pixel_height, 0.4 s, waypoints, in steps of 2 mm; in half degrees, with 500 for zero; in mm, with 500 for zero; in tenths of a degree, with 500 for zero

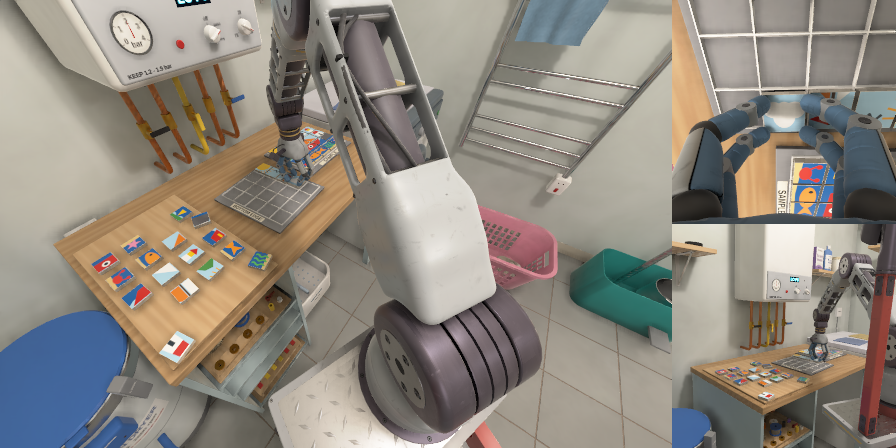R -130 507 658, 1 100 1, -86 0 51, 28, tips 18 -20 146, 18 24 146, -18 24 147, -18 -23 146. Base. Camera 1345, 0 75 66, 100 0 0

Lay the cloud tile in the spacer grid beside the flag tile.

R296177417500500500485t500500499i500495499m500495499r500504499 B500500500
